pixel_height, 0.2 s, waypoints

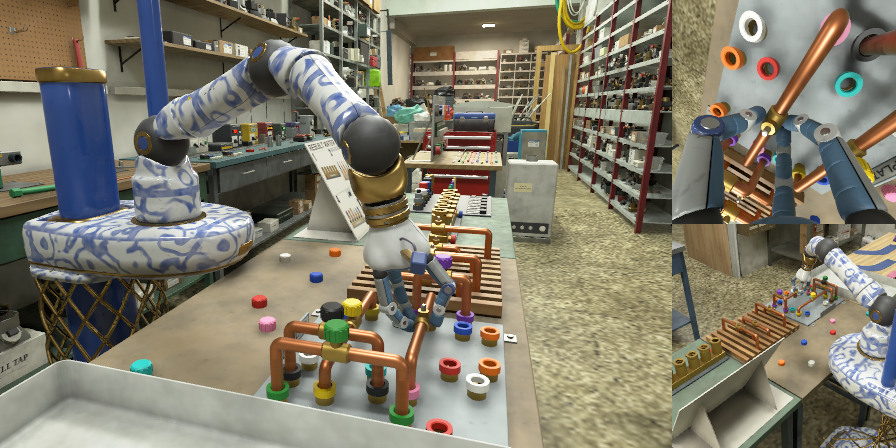R 105 293 609, 24 97 2, -92 22 32, 16, tips 0 -32 146, 6 4 147, -7 4 146. Base. Camera 338, 0 24 97, 100 1 0

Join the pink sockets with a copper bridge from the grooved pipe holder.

R412318045500500500502t500498500i501500499m499500499 B500500500
